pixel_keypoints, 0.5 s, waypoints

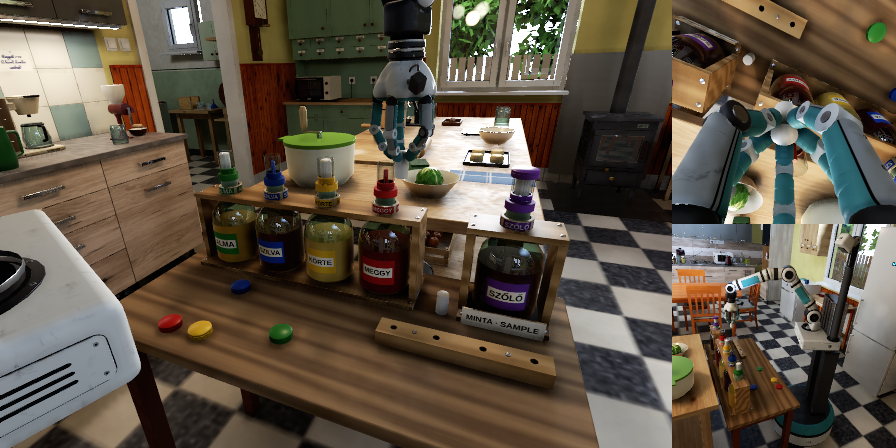R 119 -130 647, 4 92 39, -59 -30 75, 19, tips 0 -17 146, 17 -5 147, 11 15 146, -10 14 147, -17 -5 147. Base. Camera 491, -3 -92 -40

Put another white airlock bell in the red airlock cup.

R553259609555359611546356592t500509495i486502493m494491494r508489492l513505493 B500500500
